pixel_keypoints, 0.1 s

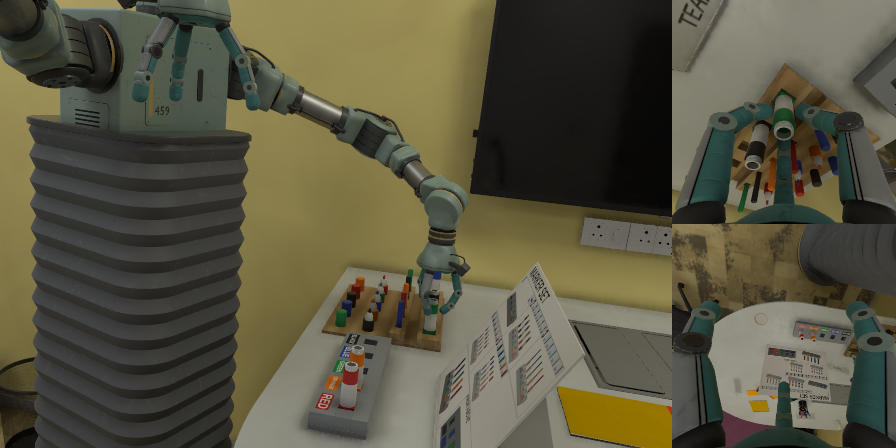R -192 -171 776, -9 97 21, 52 -14 84, 142, tips 0 -82 147, 71 41 147, -71 41 147. L 218 186 1326, -9 97 21, -58 12 -81, 32, tips 0 23 147, 20 -12 147, -21 -12 146. Base. Camera 534, 9 -97 -21

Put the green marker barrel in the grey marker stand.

R358163500306301500396310500 L601551502590630504599623499t500495500i495503500m504502500 B500500500
